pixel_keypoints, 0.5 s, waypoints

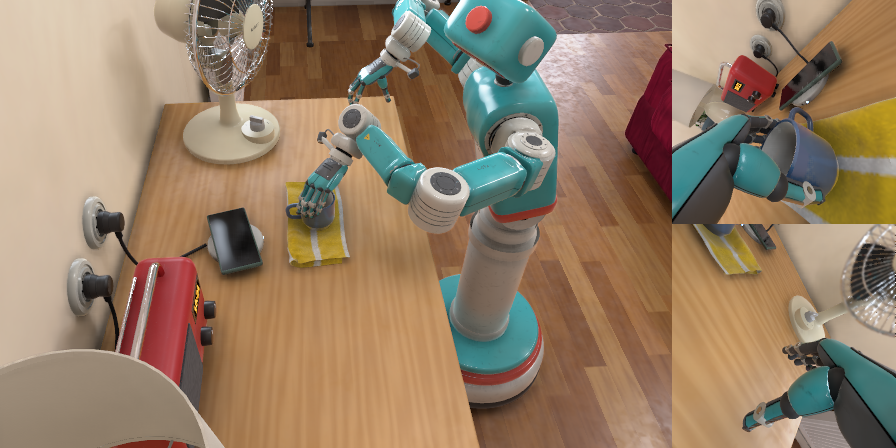R 73 -259 1209, 0 71 71, -97 16 -16, 63, tips 10 -8 81, 14 68 83, 2 70 83, -8 70 80, -18 67 69. L -38 -35 1038, -15 80 58, 65 -36 67, 61, tips 10 6 81, 15 -67 82, 2 -62 83, -9 -60 81, -18 -59 72. Camera 1507, 0 -71 -71

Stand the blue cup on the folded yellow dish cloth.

R536238499550312499515320500t500500500i500501500m500500500r500499500l500502499 L486387502494462504462487500t499515492i498484491m500483494r500482495l500484491
